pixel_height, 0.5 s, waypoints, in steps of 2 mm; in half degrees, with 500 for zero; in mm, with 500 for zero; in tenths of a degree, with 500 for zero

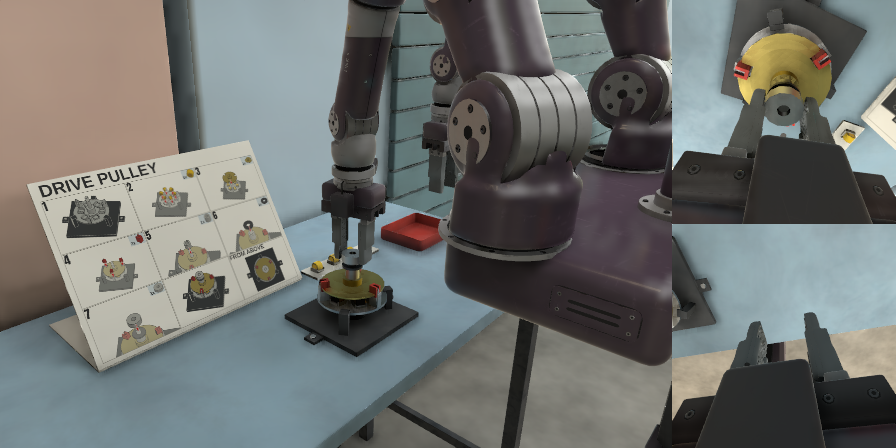R 210 307 1009, 0 100 0, 68 0 74, 40. L 29 377 835, 1 100 0, -85 1 53, 37. Base. Camera 1344, 0 36 93, 100 0 0

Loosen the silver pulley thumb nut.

R442182519500500500500 L352250485499415500490 B500500500
